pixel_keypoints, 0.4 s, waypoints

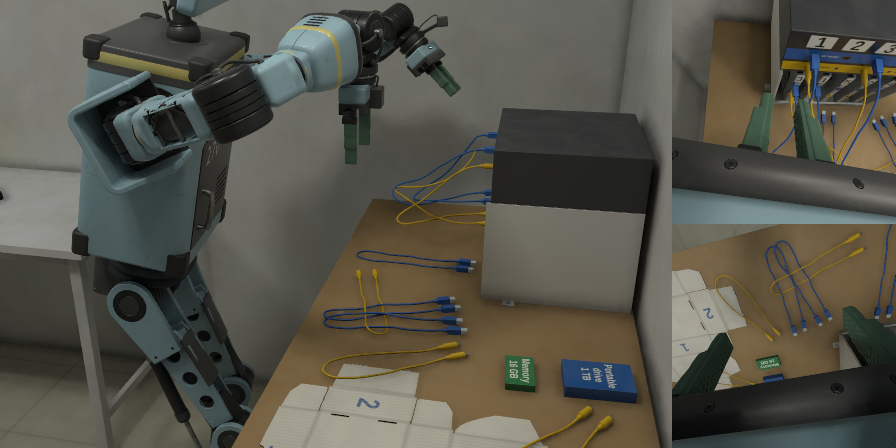R 40 -139 1422, 1 93 38, 22 -37 90, 110. L 274 -317 1831, 66 75 0, -41 36 -84, 22. Base. Camera 1632, -2 -92 -39

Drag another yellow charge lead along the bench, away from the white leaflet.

R521287500513400500527370500 L581240500612300500617295500 B520437549
